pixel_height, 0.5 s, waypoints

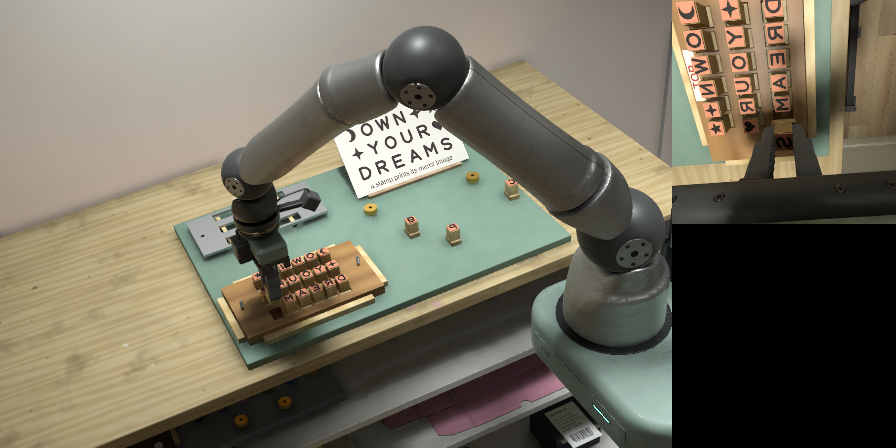R -222 1013 1158, 0 100 0, 41 0 -91, 17. Base. Camera 1107, -7 61 79, 99 12 0

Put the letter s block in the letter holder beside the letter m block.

R274301058500500500483 B500500500
